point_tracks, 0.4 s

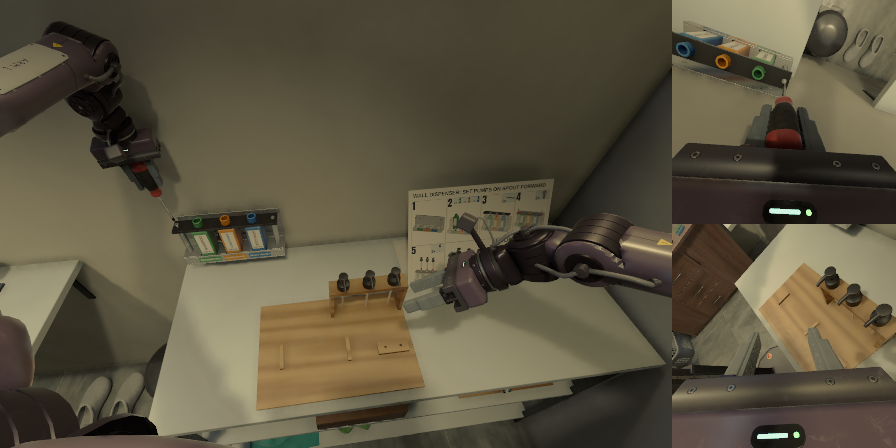R 144 131 562, -74 42 52, 40 -35 85, 56. L -428 -96 701, -1 62 78, -94 26 -22, 29. Base. Head 16 47. Camera 809, 0 -68 -73
0: (478.1, 272.8, 0.499)
1: (409.5, 306.5, 0.530)
2: (417.1, 283.8, 0.594)
10: (120.0, 136.9, 0.607)
11: (136.8, 183.4, 0.696)
12: (159.6, 178.5, 0.706)
base: (0.000, 0.000, 0.000)
head: (0.280, 0.820)

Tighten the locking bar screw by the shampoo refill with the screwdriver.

0: (477.9, 272.7, 0.499)
1: (409.4, 306.4, 0.530)
2: (417.0, 283.8, 0.594)
10: (122.2, 139.7, 0.612)
11: (145.3, 184.1, 0.704)
12: (154.6, 182.1, 0.708)
